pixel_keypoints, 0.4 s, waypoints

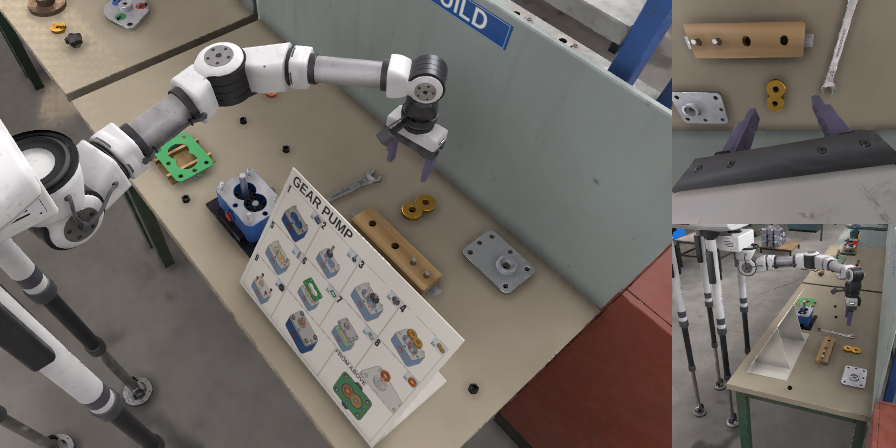R 150 -122 1104, -4 58 82, -78 -52 34, 74. Base. Camera 998, 3 -57 -82

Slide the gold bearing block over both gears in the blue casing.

R598389578602466567574425575 B500500500
